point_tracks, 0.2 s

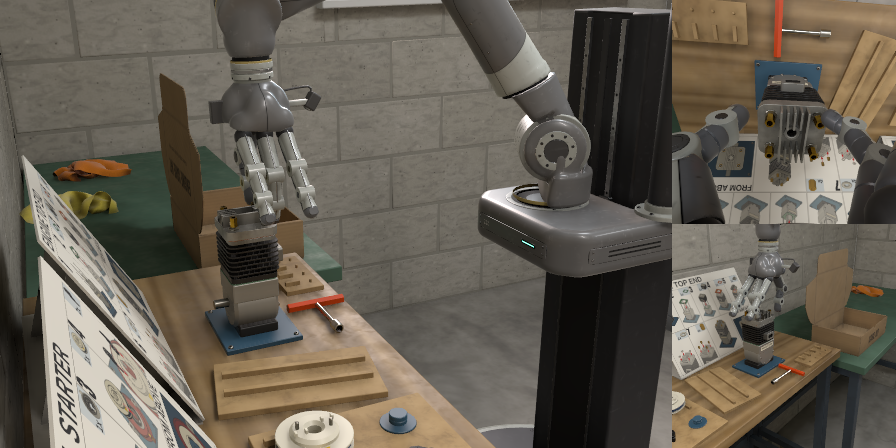R -111 -37 1075, 4 95 31, 40 27 -88, 77, tips 0 -50 176, 30 125 157, 0 51 178, -30 124 157. Base. Camera 1364, -2 -94 -33
0: (254.5, 118.1, 1.038)
1: (251.0, 190.7, 1.118)
2: (271.0, 206.4, 1.033)
3: (0.000, -0.050, 0.176)
4: (0.030, 0.125, 0.157)
5: (0.000, 0.051, 0.178)
6: (-0.030, 0.124, 0.157)
base: (0.000, 0.000, 0.000)

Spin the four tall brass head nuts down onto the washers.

0: (227.5, 120.5, 1.026)
1: (225.8, 193.8, 1.105)
2: (242.8, 209.8, 1.022)
3: (0.000, -0.050, 0.175)
5: (0.000, 0.047, 0.178)
